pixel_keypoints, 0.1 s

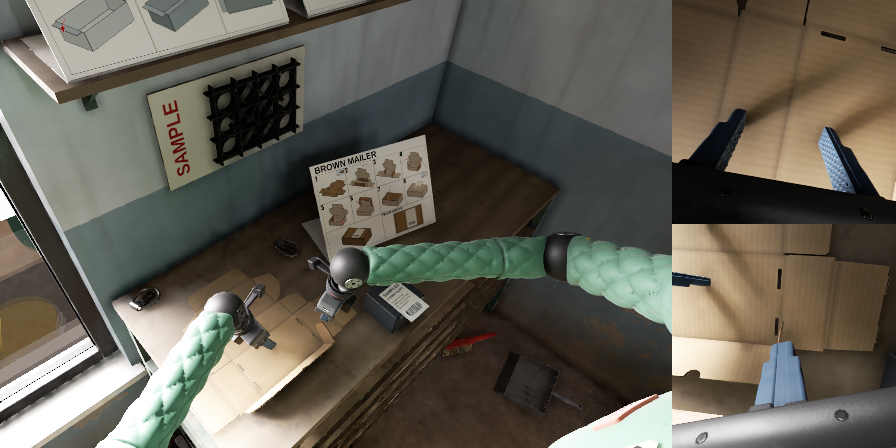R -25 229 1100, -27 65 72, 46 -57 68, 0. L -193 286 1137, 24 45 86, 70 53 -47, 72. Base. Camera 1026, 7 -72 -69

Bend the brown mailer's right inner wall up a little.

R506582538494626536498619535 L407650507438687505414649508 B500500500
